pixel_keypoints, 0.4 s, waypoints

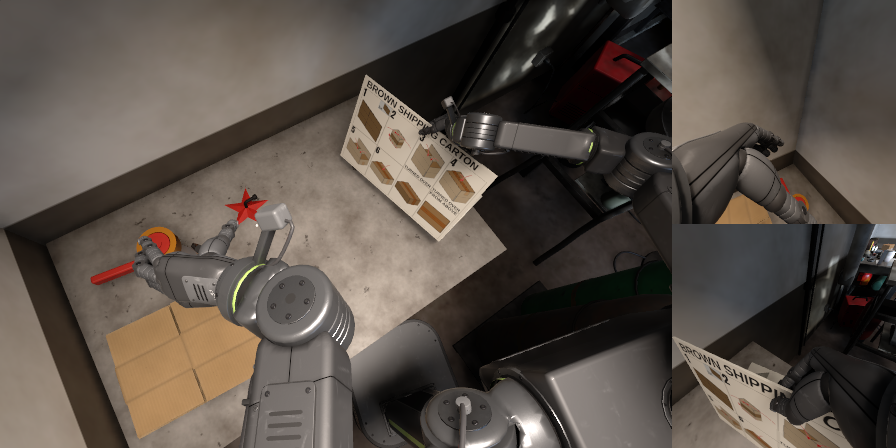R 223 -237 891, -67 8 74, 58 -58 58, 0, tips 13 30 104, 17 40 105, 4 40 103, -12 38 102, -23 40 92. L -173 14 420, -32 -43 84, 94 -23 24, 81, tips 13 10 103, 18 -89 104, 3 -89 105, -11 -90 102, -24 -88 86. Base. Camera 1821, 8 -34 -94

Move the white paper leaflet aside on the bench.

R631347541587357545592352542t504529485i499484491m500498499r502495497l499499500 L351609499397502499309532499
